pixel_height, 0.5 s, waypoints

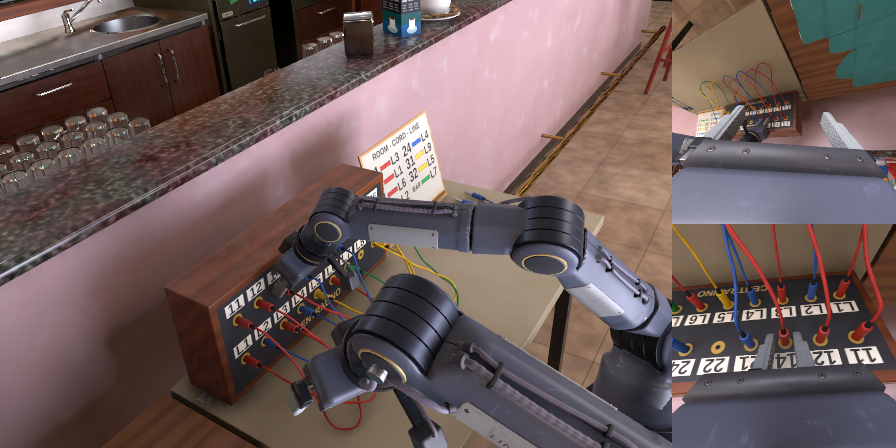R -143 657 891, -47 82 33, -58 0 -82, 26. L -30 506 495, -27 80 54, -89 0 -45, 110. Base. Camera 832, -4 51 86, 100 8 0

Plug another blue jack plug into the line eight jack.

R300277202500500500500 L343382326 B500500500
